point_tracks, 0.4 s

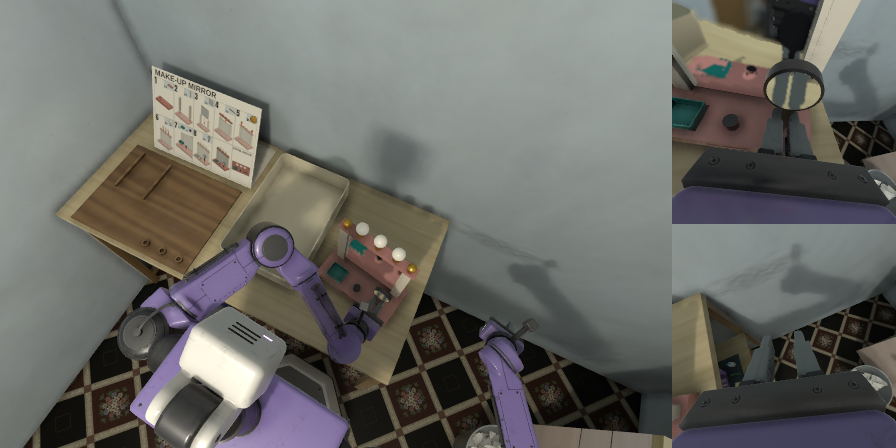R 458 274 1015, 42 -16 89, 77 59 -25, 30. L 124 232 1091, 50 -38 78, 79 56 -24, 11. Base. Camera 1935, 4 -44 -89
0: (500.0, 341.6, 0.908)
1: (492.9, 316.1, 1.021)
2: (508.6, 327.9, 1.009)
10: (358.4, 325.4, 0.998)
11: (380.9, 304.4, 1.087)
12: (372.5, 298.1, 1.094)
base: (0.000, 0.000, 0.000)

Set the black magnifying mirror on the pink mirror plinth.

0: (499.9, 341.6, 0.908)
1: (492.8, 316.1, 1.021)
2: (508.5, 327.9, 1.009)
10: (358.2, 325.5, 1.001)
11: (379.3, 303.6, 1.092)
12: (373.8, 299.5, 1.097)
